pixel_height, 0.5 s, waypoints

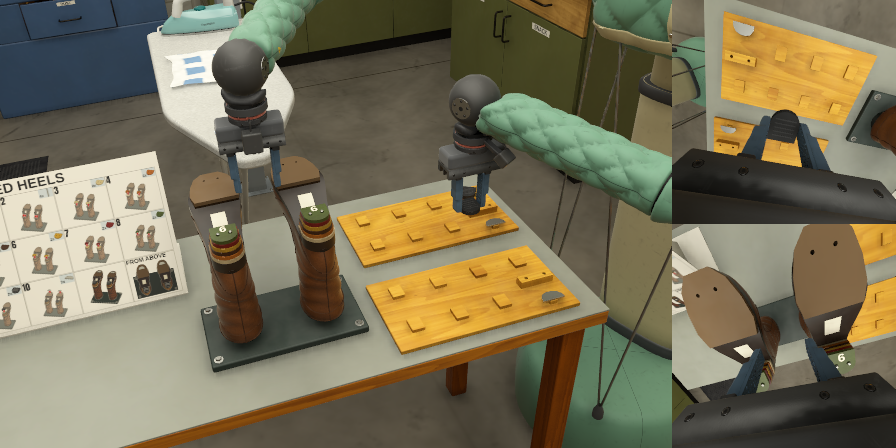R -177 584 992, -1 100 0, 98 1 21, 58. L 206 693 1055, 0 100 0, -95 0 -30, 38. Base. Camera 886, -4 57 82, 100 7 0

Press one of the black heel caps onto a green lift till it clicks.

R294138302500514499500 L397157325499500500490 B500500500
